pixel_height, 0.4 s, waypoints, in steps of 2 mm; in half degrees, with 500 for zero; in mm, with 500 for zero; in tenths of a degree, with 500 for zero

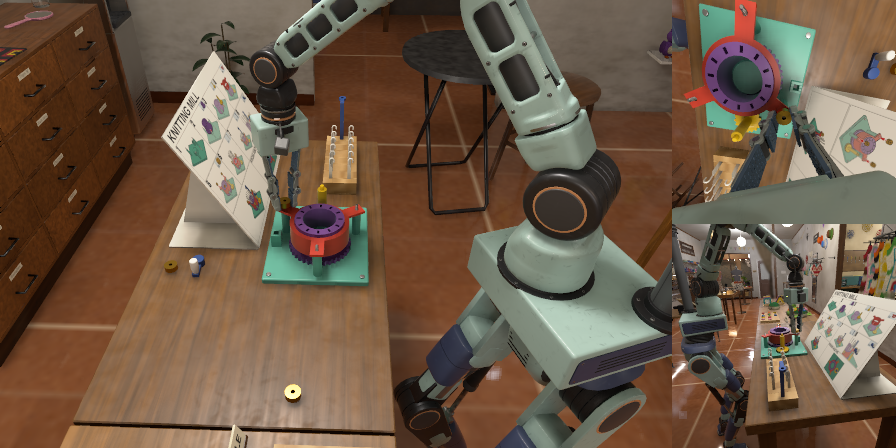R -103 611 840, 0 100 -1, -92 0 -40, 23. Base. Camera 1573, 0 63 78, 100 0 0

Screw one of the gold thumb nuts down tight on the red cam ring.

R283197481500603500477 B500500500
